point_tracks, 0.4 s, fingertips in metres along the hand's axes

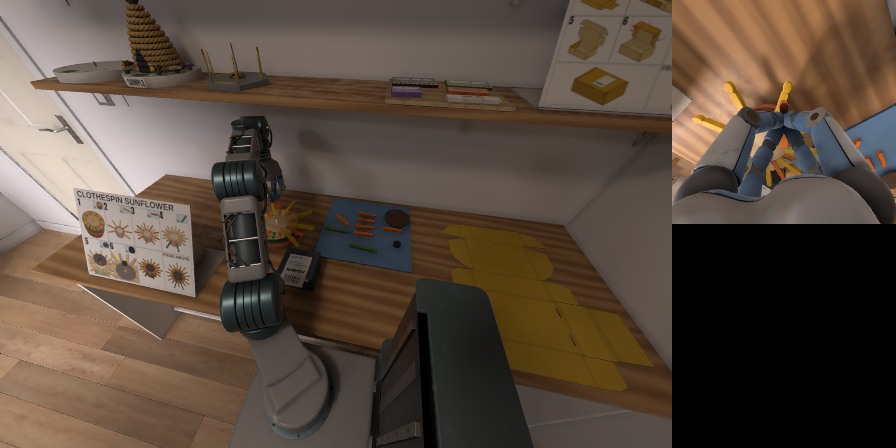R -248 -108 877, 2 73 68, 100 5 -8, 5, tips 0 -11 158, 11 0 158, 0 13 159, -14 0 158. Base. Head -78 44. Camera 675, 0 -72 -69
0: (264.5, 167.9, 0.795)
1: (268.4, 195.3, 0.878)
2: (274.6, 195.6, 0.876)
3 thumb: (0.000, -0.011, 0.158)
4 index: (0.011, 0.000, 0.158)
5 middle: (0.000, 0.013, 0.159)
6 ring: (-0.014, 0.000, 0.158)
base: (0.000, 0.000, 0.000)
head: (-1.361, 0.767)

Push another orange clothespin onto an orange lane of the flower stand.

0: (249.9, 172.5, 0.823)
1: (255.6, 198.7, 0.906)
2: (260.4, 198.9, 0.904)
3 thumb: (0.000, 0.002, 0.150)
4 index: (-0.008, 0.000, 0.146)
5 middle: (0.000, -0.008, 0.146)
6 ring: (0.006, 0.000, 0.147)
head: (-1.360, 0.767)
